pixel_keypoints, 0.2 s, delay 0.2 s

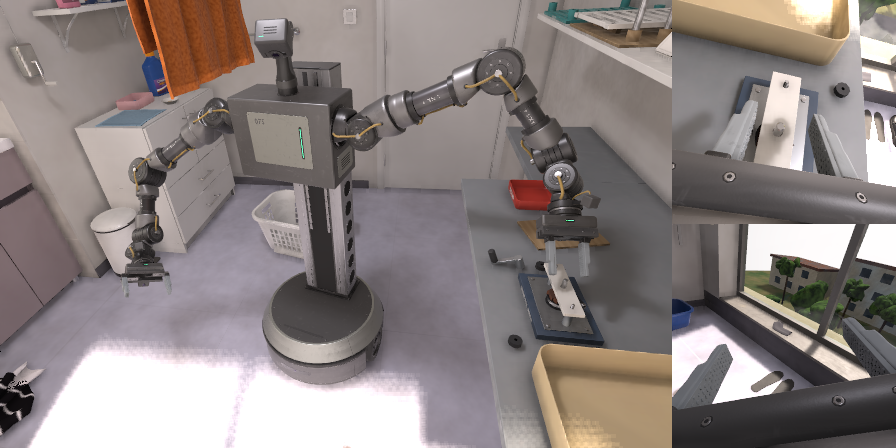R -590 212 1202, 49 52 -70, -81 -4 -59, 110. L 506 101 833, -10 96 -26, -98 -5 19, 52. Base. Camera 1514, -7 -83 -56

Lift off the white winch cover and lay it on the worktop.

R308565500 L724499510 B500500500
